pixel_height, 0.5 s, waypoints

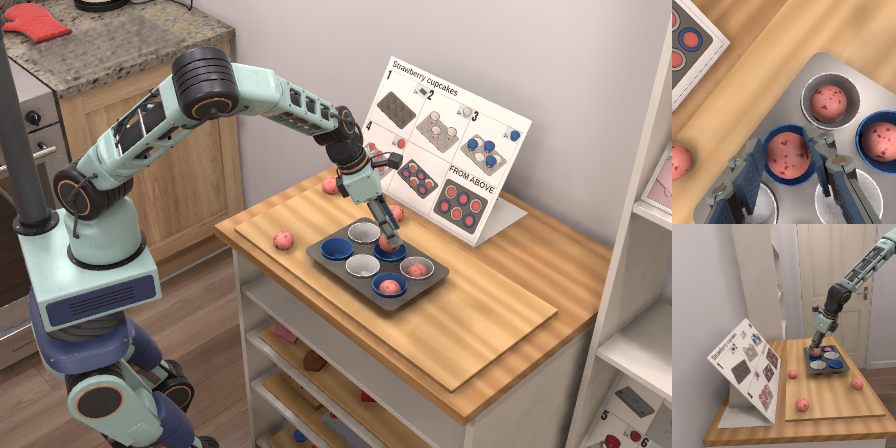R 111 1076 1406, 43 90 2, 6 0 -100, 41. Camera 1180, 0 60 80, 100 1 0

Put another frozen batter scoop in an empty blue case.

R390238082500501500497
